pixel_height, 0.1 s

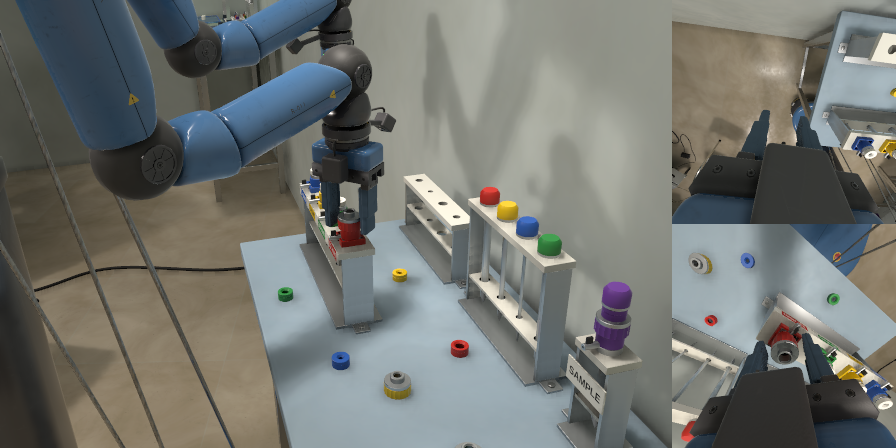R 3 416 892, 0 100 1, -85 0 52, 51. L -11 358 1335, 0 100 -1, 17 -1 -98, 40. Base. Camera 584, -2 43 90, 100 4 0

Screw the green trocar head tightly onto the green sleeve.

R348216173 L337105225 B500500500
